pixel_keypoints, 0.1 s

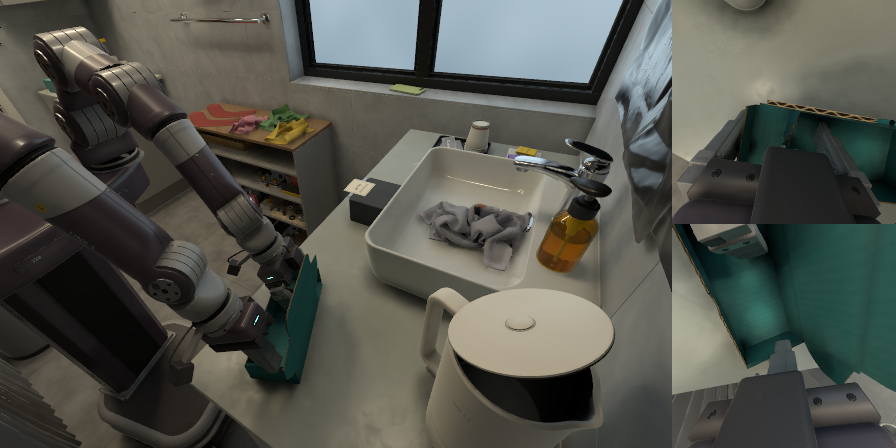R -105 226 520, 46 73 50, 86 -24 -44, 0. L -65 147 675, 47 72 51, -14 63 -76, 94. Base. Camera 559, -7 -76 -64

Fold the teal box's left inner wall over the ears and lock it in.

R392643513431706514441705514 L438550502464636506474576498 B500500500
